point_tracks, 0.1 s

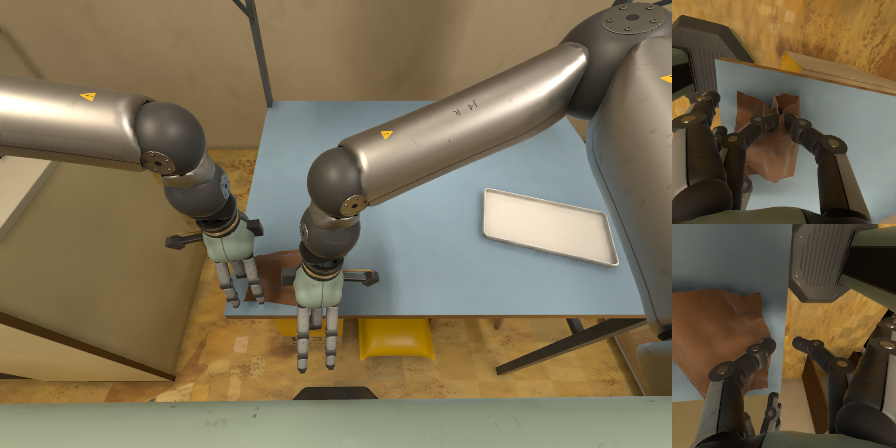R -46 156 561, -17 65 74, 13 76 -64, 18, tips 0 -19 145, 23 101 131, 0 17 146, -23 102 130. L -171 71 589, 2 51 86, -14 -85 50, 0, tips 0 7 145, 23 -78 145, 0 -10 146, -23 -78 145. Base. Camera 575, 0 -57 -82
0: (318.1, 273.6, 0.472)
1: (309.3, 298.2, 0.573)
2: (310.9, 317.6, 0.549)
3: (0.000, -0.019, 0.145)
4: (0.023, 0.101, 0.131)
5: (0.000, 0.017, 0.146)
6: (-0.023, 0.102, 0.130)
10: (226.3, 229.5, 0.485)
11: (247.0, 255.0, 0.594)
12: (246.9, 264.5, 0.584)
13: (0.000, 0.007, 0.145)
14: (0.023, -0.078, 0.145)
15: (0.000, -0.010, 0.146)
16: (-0.023, -0.078, 0.145)
base: (0.000, 0.000, 0.000)

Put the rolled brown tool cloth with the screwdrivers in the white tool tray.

0: (324.0, 268.7, 0.465)
1: (313.4, 295.0, 0.565)
2: (315.2, 314.2, 0.541)
3: (0.000, -0.018, 0.145)
4: (0.023, 0.103, 0.129)
5: (0.000, 0.018, 0.146)
6: (-0.023, 0.102, 0.129)
10: (226.2, 229.5, 0.485)
11: (246.9, 255.1, 0.594)
12: (246.8, 264.5, 0.584)
13: (0.000, -0.019, 0.129)
15: (0.000, 0.028, 0.121)
